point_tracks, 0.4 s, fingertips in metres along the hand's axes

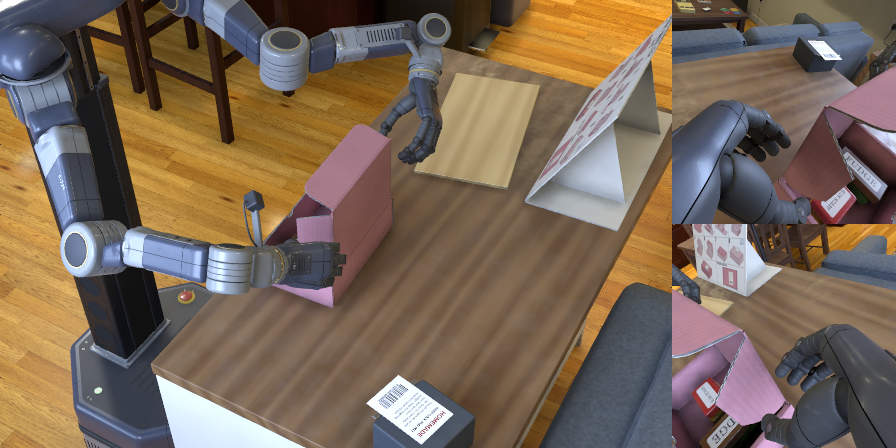R -41 43 1645, 1 -7 100, 100 5 -1, 38, tips 14 21 124, 21 73 126, 4 73 125, -13 74 122, -27 76 109. L 111 -151 1846, -64 76 13, -58 -58 57, 52, tips 15 -13 124, 21 -80 126, 4 -81 126, -12 -81 122, -28 -82 109. Base. Camera 1320, -4 -73 -68
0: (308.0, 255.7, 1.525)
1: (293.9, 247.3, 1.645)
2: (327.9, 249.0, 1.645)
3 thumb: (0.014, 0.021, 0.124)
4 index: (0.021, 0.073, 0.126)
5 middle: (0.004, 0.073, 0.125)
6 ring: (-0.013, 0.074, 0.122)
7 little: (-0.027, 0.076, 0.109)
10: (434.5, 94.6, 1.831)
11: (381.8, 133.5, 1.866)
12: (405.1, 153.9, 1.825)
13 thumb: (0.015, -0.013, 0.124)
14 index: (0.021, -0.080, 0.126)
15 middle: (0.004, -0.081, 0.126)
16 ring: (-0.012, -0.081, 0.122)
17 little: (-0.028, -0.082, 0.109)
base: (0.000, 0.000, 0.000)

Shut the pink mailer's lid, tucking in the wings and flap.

0: (326.9, 249.7, 1.540)
1: (308.3, 237.7, 1.657)
2: (342.0, 241.2, 1.660)
3 thumb: (0.015, 0.021, 0.124)
10: (436.8, 106.7, 1.807)
11: (384.2, 145.6, 1.835)
12: (400.0, 161.4, 1.810)
13 thumb: (0.016, -0.032, 0.122)
14 index: (0.021, -0.068, 0.125)
15 middle: (0.004, -0.072, 0.125)
16 ring: (-0.012, -0.074, 0.122)
17 little: (-0.028, -0.076, 0.109)
